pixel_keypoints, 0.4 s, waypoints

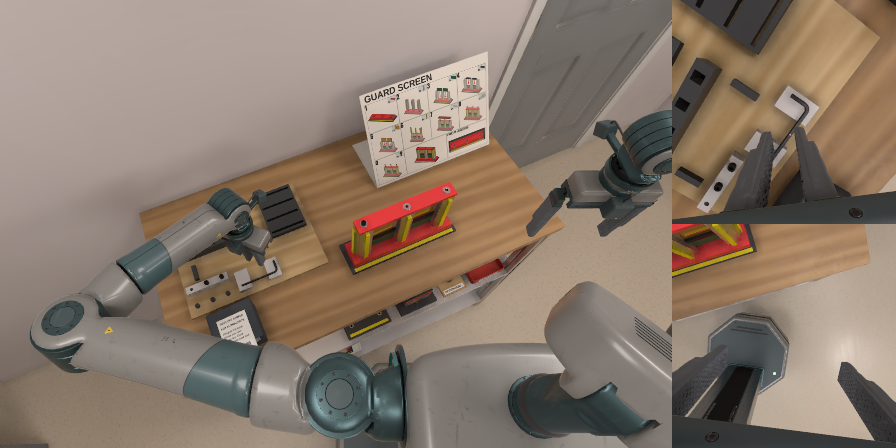R 453 9 777, 3 47 88, 100 0 -3, 128. L -214 90 1055, 3 47 88, 92 33 -21, 25. Base. Camera 1084, -3 -46 -89

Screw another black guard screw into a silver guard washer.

R764457500 L370545535393569537377572528 B500500500
